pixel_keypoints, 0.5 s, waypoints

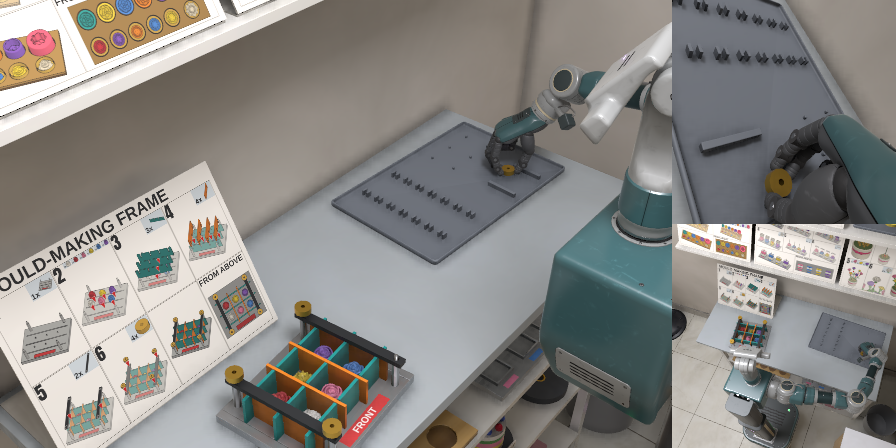R 366 -118 1812, 1 79 61, -100 -5 9, 19, tips 16 30 124, 24 64 125, 6 64 125, -10 41 64, -21 39 57. Base. Camera 1034, -1 -79 -61

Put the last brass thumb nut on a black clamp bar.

R678336497677410498665410497t502525491i498487496m499487495r500500495l500501496 B500500500
